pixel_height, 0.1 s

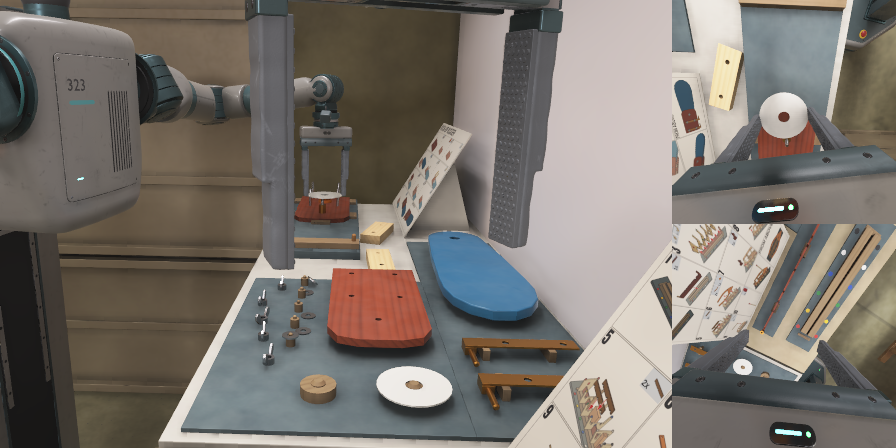R 38 76 292, 0 100 0, -94 0 -33, 128. L -25 261 1403, -1 100 -1, -99 -1 -15, 86. Base. Camera 360, 0 24 97, 100 -2 0

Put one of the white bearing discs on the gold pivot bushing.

R401231283500500500500 L324188100501502500490 B500500500
